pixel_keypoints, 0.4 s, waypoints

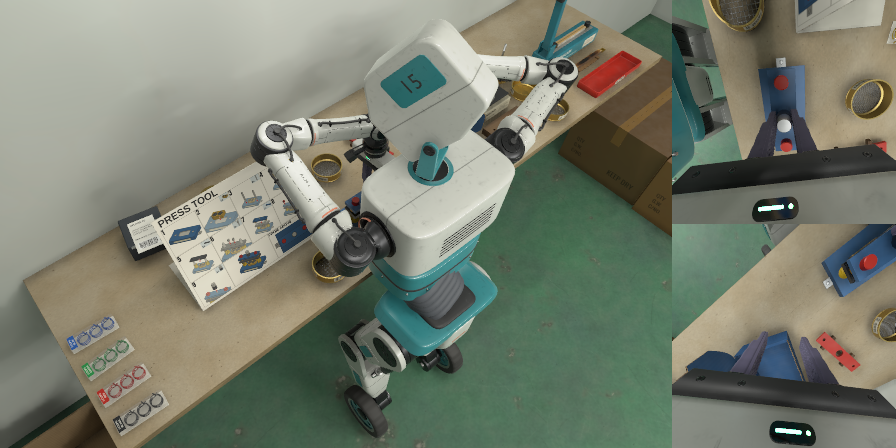R 303 -283 1664, 0 58 82, -100 -8 5, 60. L 104 -104 1598, 0 58 82, -69 -59 42, 26. Base. Camera 2172, 0 -58 -82

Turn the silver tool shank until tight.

R603317500 L536405500535441497535450502 B500500500
